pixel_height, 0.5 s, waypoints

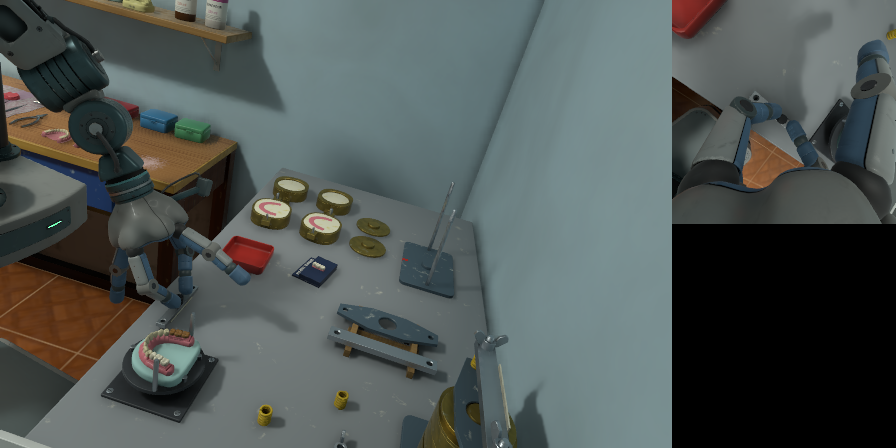R -142 471 595, 47 88 -10, -21 0 -98, 16, tips 0 -17 157, 113 0 147, 0 18 157, -113 0 147. Camera 504, 10 45 88, 98 -22 0

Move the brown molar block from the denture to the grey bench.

R177282088500491502501t500499500i510500492m500499500r490500492
